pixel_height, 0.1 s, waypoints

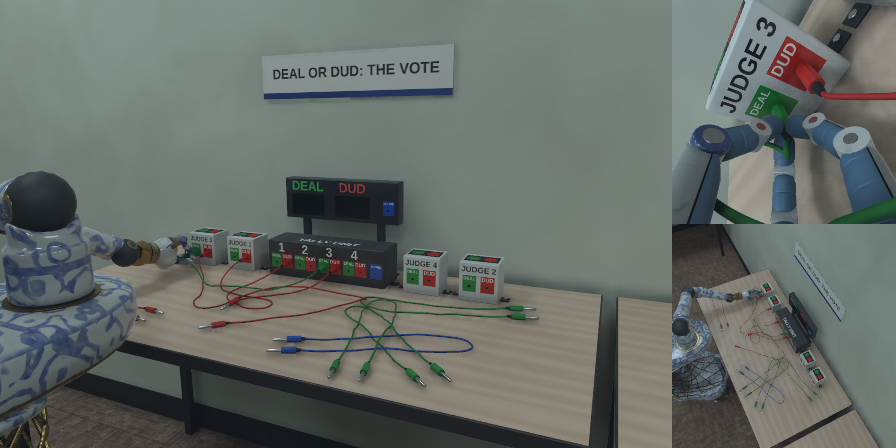R -461 446 1645, 43 26 87, -11 97 -23, 5, tips 0 -10 146, 8 6 147, -10 6 147. Base. Camera 489, 0 21 98, 100 2 0

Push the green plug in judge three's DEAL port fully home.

R186253043499500501495t500499500i500499499m501499499 B500500500
